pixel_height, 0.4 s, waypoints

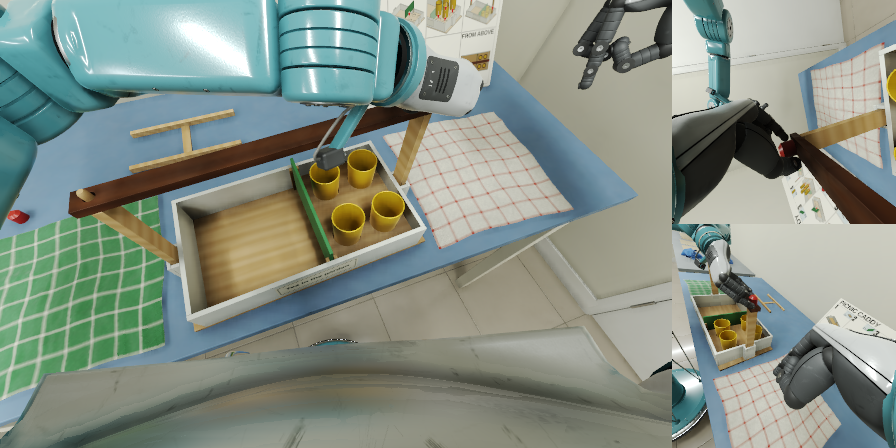R 348 226 346, -25 91 -34, -81 0 58, 0, tips 21 44 81, 17 48 125, 6 43 74. L 123 229 320, 14 59 80, -99 1 16, 19, tips 15 -24 124, 15 -72 126, 7 -45 66. Base. Camera 492, 0 88 47, 100 0 0

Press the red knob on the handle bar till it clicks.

Rt500500500i500500500m500500500 L427093263500500500510t500508500i500494500m500501508
